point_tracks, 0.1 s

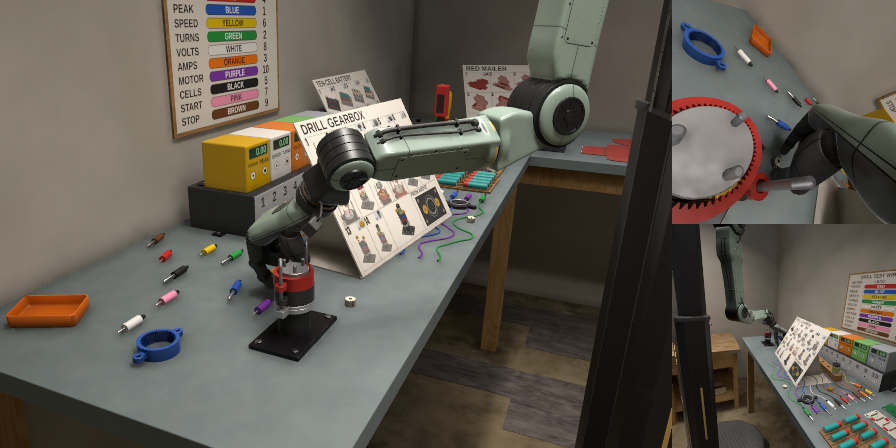R -89 97 967, 8 86 51, -91 -15 38, 14, tips 20 33 149, 20 79 150, 8 52 90, -14 48 80. Base. Camera 443, 1 -94 -34
0: (272.0, 219.4, 0.905)
1: (290.4, 283.1, 0.960)
2: (272.6, 279.3, 0.973)
3: (0.020, 0.033, 0.149)
4: (0.020, 0.079, 0.150)
5: (0.008, 0.052, 0.090)
6: (-0.014, 0.048, 0.080)
base: (0.000, 0.000, 0.000)

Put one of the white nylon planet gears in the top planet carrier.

0: (272.4, 223.2, 0.907)
1: (290.7, 286.6, 0.962)
2: (272.8, 282.7, 0.975)
4: (0.021, 0.080, 0.150)
